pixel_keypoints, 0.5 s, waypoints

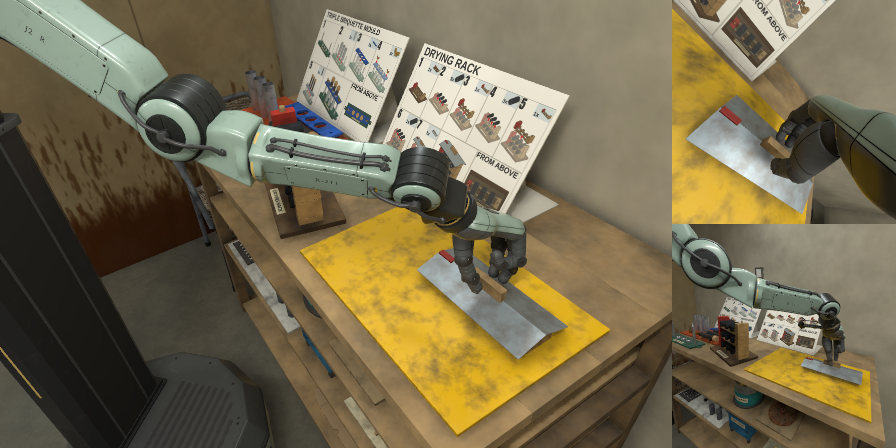R 254 89 810, 19 87 45, 86 -37 35, 30, tips 19 32 148, 31 81 150, 8 81 150, -13 48 80. Base. Camera 656, -9 -79 -61

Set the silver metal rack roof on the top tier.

R645489505639590506659574503t500504500i500495500m500496500r500500500 B500500500
